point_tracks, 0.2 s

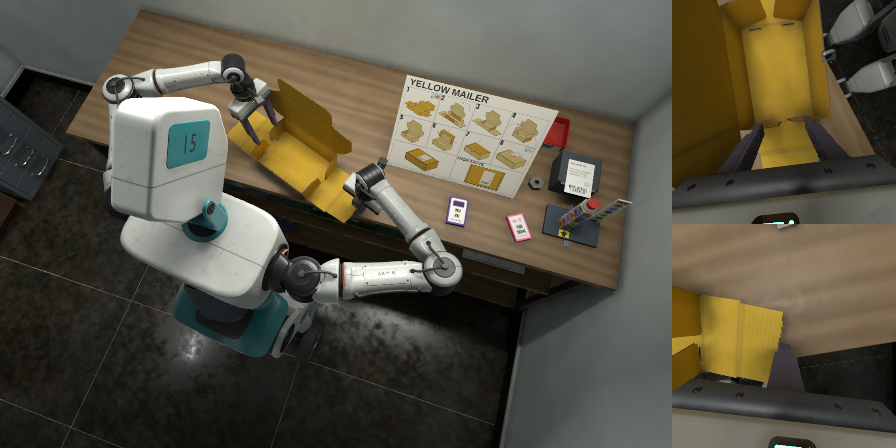R 79 -47 1311, -4 27 96, 78 61 -14, 0. L -228 -299 1336, 18 45 87, -62 74 -25, 75. Base. Camera 2035, -4 -33 -94
0: (363.7, 195.3, 1.196)
1: (357.4, 206.2, 1.313)
2: (362.3, 210.0, 1.310)
10: (251.0, 104.3, 1.231)
11: (254.4, 140.6, 1.324)
12: (274.1, 120.4, 1.348)
base: (0.000, 0.000, 0.000)

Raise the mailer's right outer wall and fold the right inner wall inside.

0: (366.7, 197.2, 1.194)
1: (356.4, 205.0, 1.311)
2: (361.3, 209.1, 1.310)
10: (251.8, 105.6, 1.238)
11: (254.7, 141.8, 1.330)
12: (274.5, 121.7, 1.355)
